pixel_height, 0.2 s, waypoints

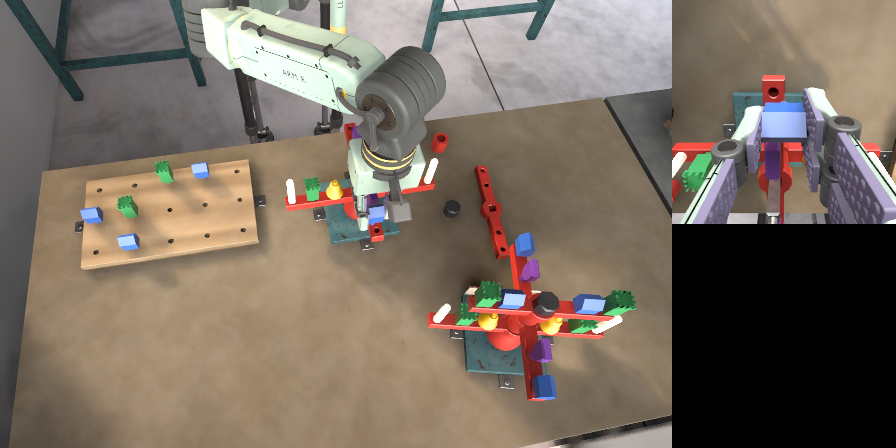R 72 594 328, 0 100 0, -98 0 -18, 25. Camera 776, 2 89 46, 100 -2 0

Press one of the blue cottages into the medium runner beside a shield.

R379212173500500499475
